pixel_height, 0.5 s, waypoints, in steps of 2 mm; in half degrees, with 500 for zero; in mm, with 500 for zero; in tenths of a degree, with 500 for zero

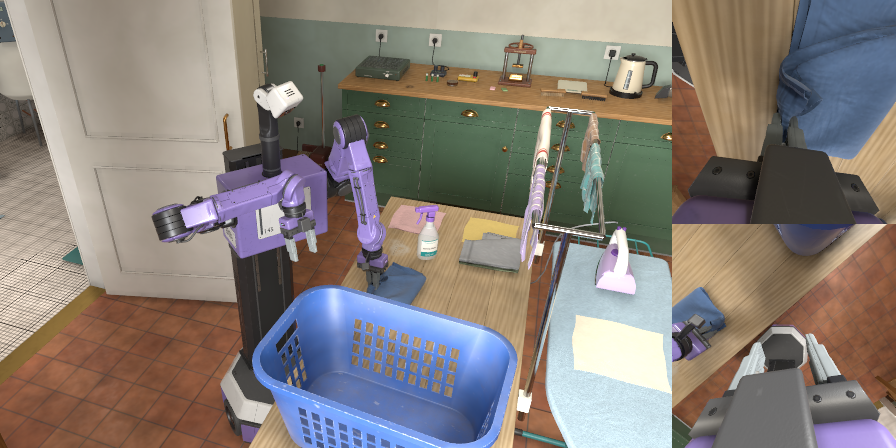R -102 951 1371, 16 97 -18, -76 0 -65, 60. L 122 1199 1531, 6 100 -3, 89 -7 -46, 10. Base. Camera 2032, 0 53 85, 100 1 0

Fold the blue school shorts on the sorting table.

R302251541500500499500 L369282417505500509539 B500500500
